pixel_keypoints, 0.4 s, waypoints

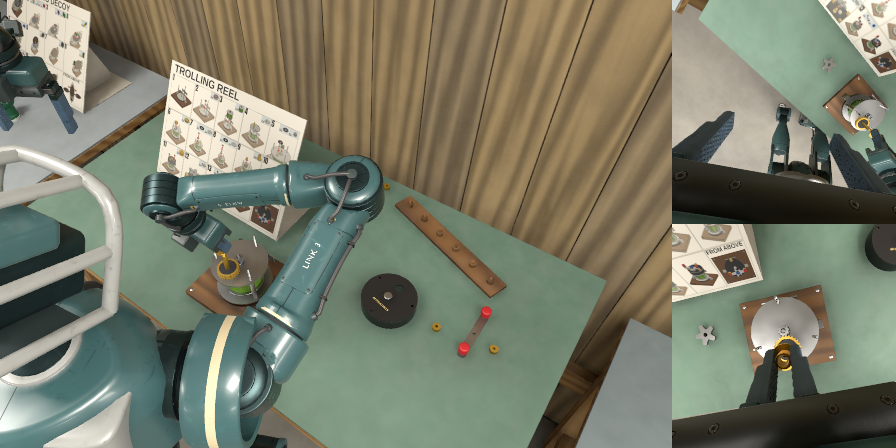R -222 37 1012, 23 38 89, 81 43 -39, 16. L -517 -174 919, 3 65 76, 99 6 -10, 110. Base. Camera 990, -3 -64 -77

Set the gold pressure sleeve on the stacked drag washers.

R359510528382539523393548527 L168259500 B500500500
